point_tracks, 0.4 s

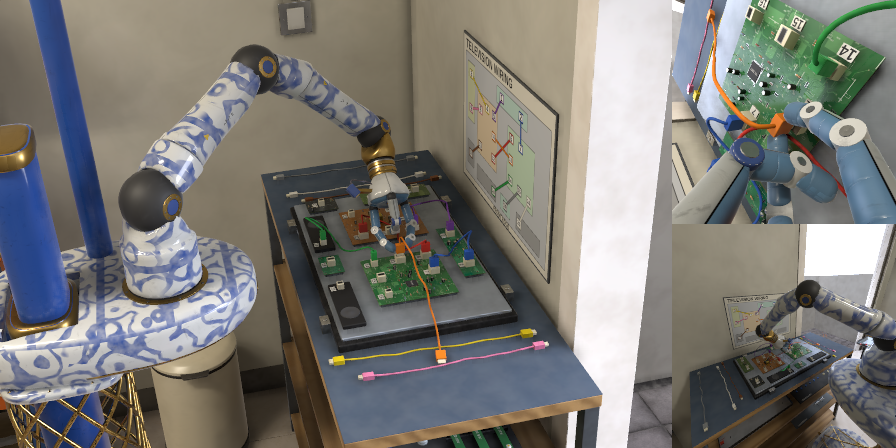R 130 40 1927, 20 94 -29, -5 30 95, 22, tips 0 29 103, 15 0 149, -14 2 148. Base. Camera 1053, -6 -87 -49
0: (385.6, 188.2, 1.961)
1: (399.1, 239.3, 1.907)
2: (396.8, 245.0, 1.947)
3: (0.000, 0.029, 0.103)
4: (0.015, 0.000, 0.149)
5: (-0.014, 0.002, 0.148)
base: (0.000, 0.000, 0.000)

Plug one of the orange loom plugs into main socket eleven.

0: (387.8, 186.7, 1.932)
1: (399.4, 243.4, 1.912)
2: (397.2, 244.1, 1.939)
4: (0.001, 0.000, 0.144)
5: (0.000, 0.001, 0.143)
